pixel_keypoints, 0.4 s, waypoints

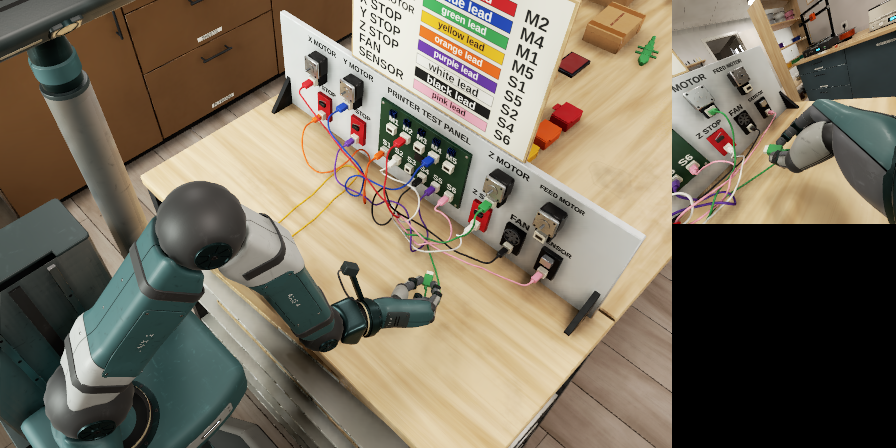R 164 110 1090, 42 -40 82, 89 35 -28, 4, tips 15 33 125, 16 58 125, 7 45 63. Base. Camera 1009, -1 -62 -78

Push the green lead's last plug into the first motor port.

R595667478614612477624618478t503527489i504474488m500500500 B500500500
